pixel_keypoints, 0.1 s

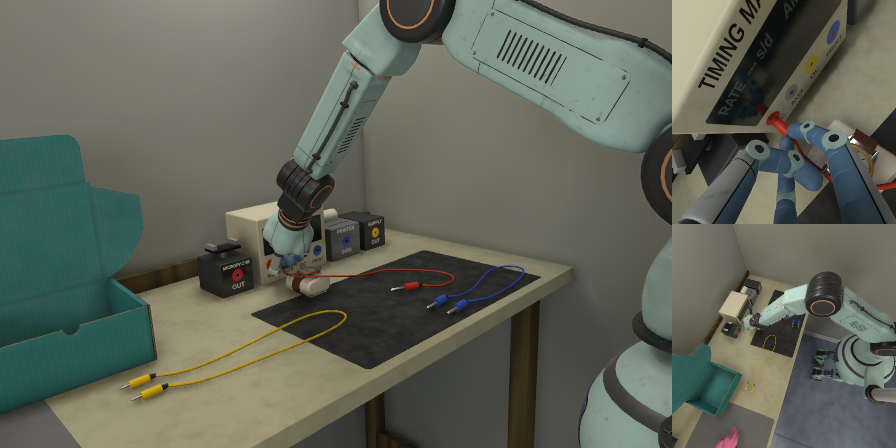R -115 77 1107, -26 58 77, 62 71 -33, 19, tips 0 28 100, 9 8 146, -8 9 146. Base. Camera 391, -5 -97 -24

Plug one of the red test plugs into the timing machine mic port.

R449501509435545507442559511t500500502i493492496m506491496 B500500500
